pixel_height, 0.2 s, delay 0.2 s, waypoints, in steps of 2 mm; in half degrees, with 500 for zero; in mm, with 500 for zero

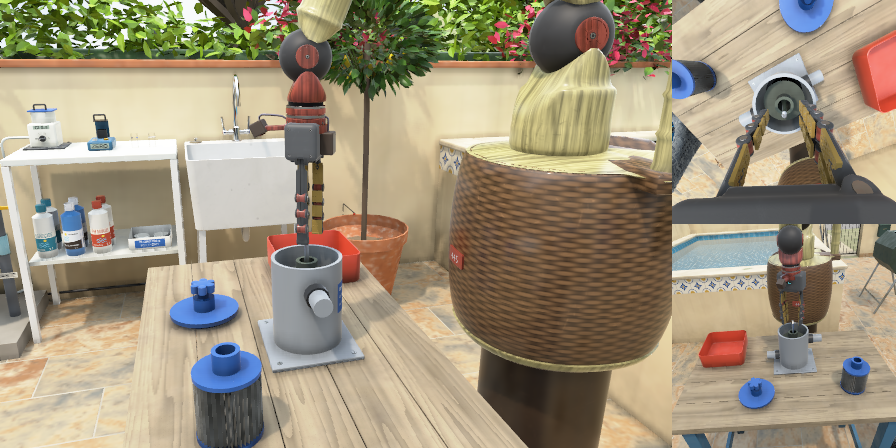R -49 272 855, -1 100 0, 15 0 99, 50. Camera 1291, 0 30 95, 100 0 0

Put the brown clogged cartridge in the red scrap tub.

R305256482500500500500
